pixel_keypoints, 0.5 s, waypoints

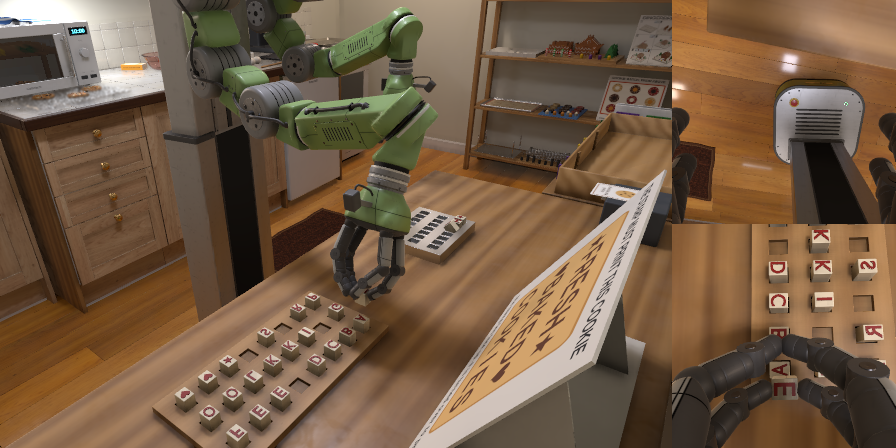R 33 94 697, -26 96 7, -80 -26 54, 0, tips 18 -7 146, 18 6 146, -18 17 147, -18 -16 147. L 164 -244 1253, 2 89 46, -46 41 -78, 126, tips 18 74 147, 18 -74 147, -18 -74 147, -18 74 147. Base. Camera 486, -2 -89 -46

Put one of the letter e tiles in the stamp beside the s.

R596419676583521677572516674t500502499i500497499m500496499r500504499 L563292500550372500570351500 B500500500
